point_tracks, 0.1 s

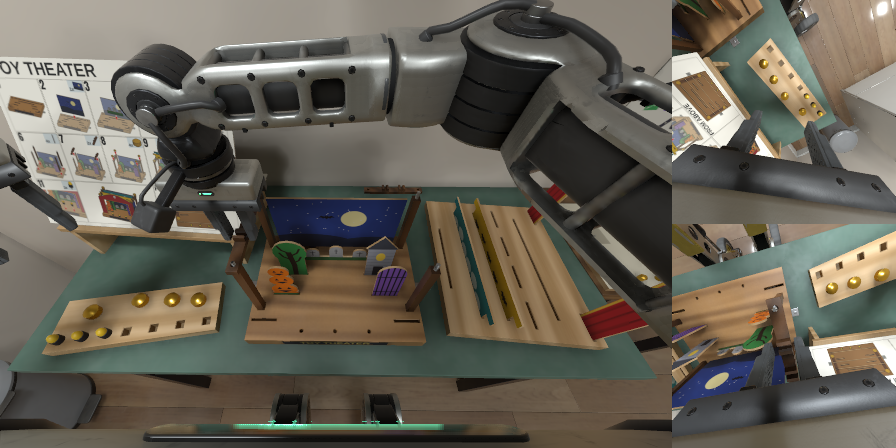R -150 11 385, 1 62 79, -100 -1 1, 28. L -374 14 303, 0 62 79, -71 56 -43, 60. Base. Head 0 52. Camera 529, 0 -61 -79
0: (207.1, 169.8, 0.291)
1: (254.3, 230.4, 0.385)
2: (223.4, 230.2, 0.386)
10: (-108.7, 152.4, 0.209)
11: (-13.3, 254.9, 0.286)
12: (68.2, 216.9, 0.320)
base: (0.000, 0.000, 0.000)
head: (0.001, 0.909)

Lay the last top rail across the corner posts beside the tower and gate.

0: (214.2, 142.5, 0.277)
1: (259.8, 213.4, 0.370)
2: (228.2, 211.1, 0.372)
10: (-108.9, 152.4, 0.209)
11: (-13.4, 254.9, 0.286)
12: (68.2, 217.0, 0.320)
head: (0.001, 0.908)
